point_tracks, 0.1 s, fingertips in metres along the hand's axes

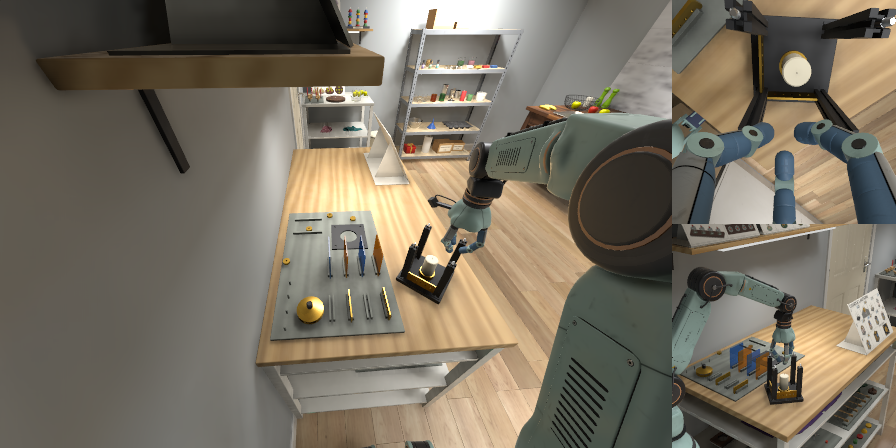R 332 61 622, 3 75 66, 91 -29 29, 21, tips 0 -19 147, 16 9 146, -16 10 147. Base. Head -5 41. Camera 657, 0 -75 -66
0: (470.1, 210.9, 0.543)
1: (448.8, 247.5, 0.616)
2: (460.0, 242.7, 0.627)
3 thumb: (0.000, -0.019, 0.147)
4 index: (0.016, 0.009, 0.146)
5 middle: (-0.016, 0.010, 0.147)
base: (0.000, 0.000, 0.000)
head: (-0.079, 0.722)

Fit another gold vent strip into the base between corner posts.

0: (453.9, 215.8, 0.528)
1: (434.6, 253.6, 0.598)
2: (444.3, 246.8, 0.615)
4 index: (0.017, 0.009, 0.146)
